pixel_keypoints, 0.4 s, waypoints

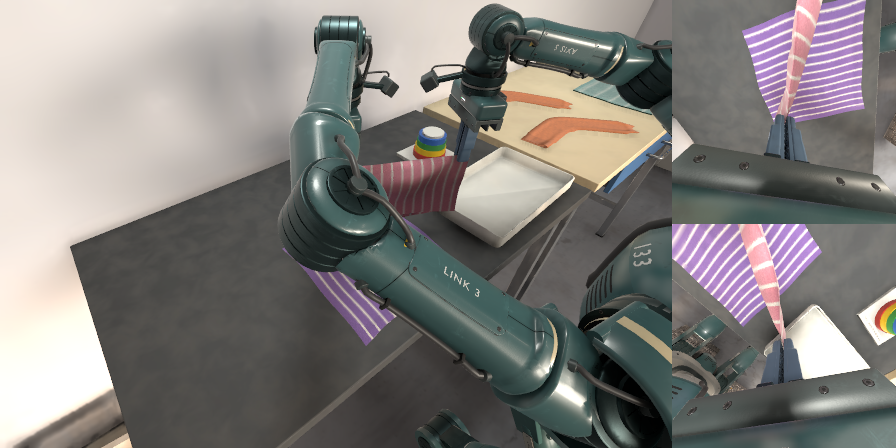R 237 -133 662, 0 74 67, -15 -67 73, 3. L 8 -102 633, 1 74 67, 15 66 -73, 3. Base. Camera 540, 0 -74 -68

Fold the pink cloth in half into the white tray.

R688293525671392520661381524 L566320488561424486555411492 B500500500
